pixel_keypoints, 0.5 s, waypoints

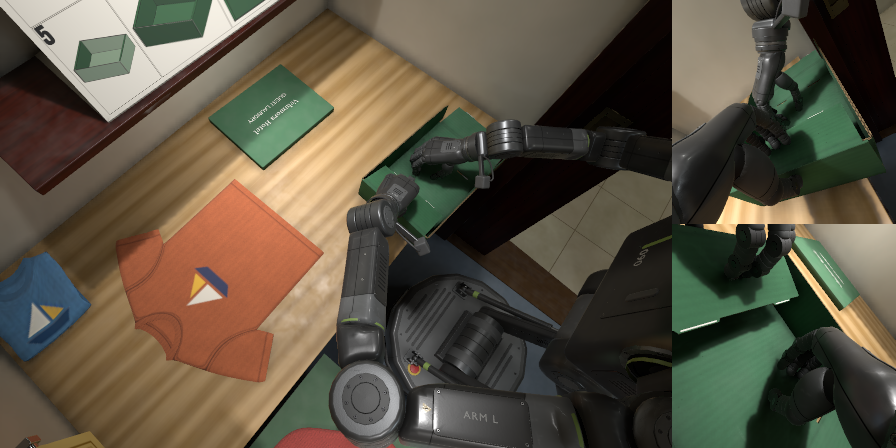R 239 -131 966, -9 35 93, -95 -32 3, 27, tips 16 29 122, 20 71 125, 4 71 125, -12 73 122, -28 75 110. L 151 -45 864, 7 18 98, -58 81 -11, 41, tips 15 -18 124, 21 -72 125, 4 -76 124, -13 -72 121, -28 -74 109. Base. Camera 857, 6 -35 -93

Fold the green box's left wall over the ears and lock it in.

R605393517600434514580425516t498493502i500500501m500501501r500500500l500501500 L571445510555488504571455510t500501500i500496500m501498501r501496500l500494500 B500500500
